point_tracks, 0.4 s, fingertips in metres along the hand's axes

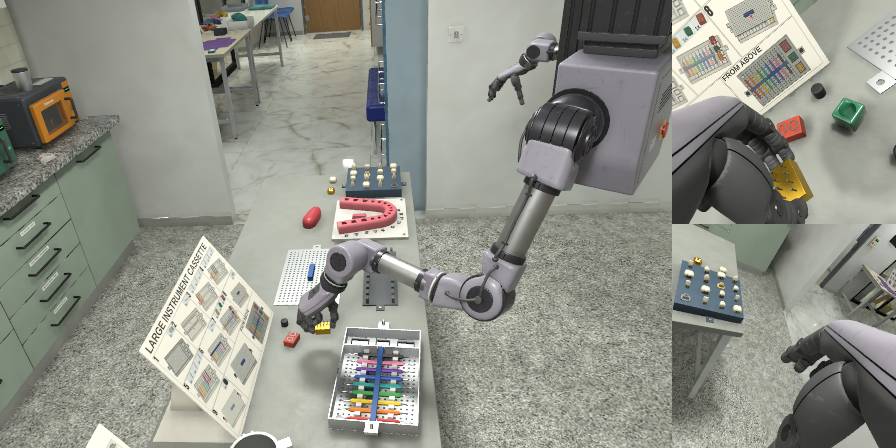R 616 -450 1911, 8 86 50, -78 -26 57, 96, tips 15 -12 123, 26 105 124, 5 106 125, -16 106 122, -40 102 103. L -35 253 1324, 22 85 48, 97 -15 -17, 35, tips 15 -22 124, 23 -72 125, 5 -71 126, -12 -42 56, -28 -39 52. Base. Camera 946, -8 -86 -50
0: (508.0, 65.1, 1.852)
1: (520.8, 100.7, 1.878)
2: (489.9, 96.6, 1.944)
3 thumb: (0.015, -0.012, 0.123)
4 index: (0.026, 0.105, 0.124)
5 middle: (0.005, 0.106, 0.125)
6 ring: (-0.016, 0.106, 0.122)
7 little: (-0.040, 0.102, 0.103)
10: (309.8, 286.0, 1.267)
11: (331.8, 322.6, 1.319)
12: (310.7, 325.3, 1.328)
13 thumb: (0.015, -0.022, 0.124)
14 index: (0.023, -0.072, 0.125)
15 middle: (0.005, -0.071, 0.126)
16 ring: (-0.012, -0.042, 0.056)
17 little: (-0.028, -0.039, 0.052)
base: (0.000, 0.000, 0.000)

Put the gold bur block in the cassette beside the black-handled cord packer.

0: (508.2, 65.1, 1.851)
1: (521.0, 100.8, 1.878)
2: (490.1, 96.7, 1.944)
10: (350.5, 281.7, 1.246)
11: (370.8, 319.3, 1.296)
12: (355.1, 321.5, 1.305)
13 thumb: (0.016, -0.030, 0.123)
14 index: (0.023, -0.069, 0.125)
15 middle: (0.005, -0.067, 0.124)
17 little: (-0.027, -0.040, 0.052)
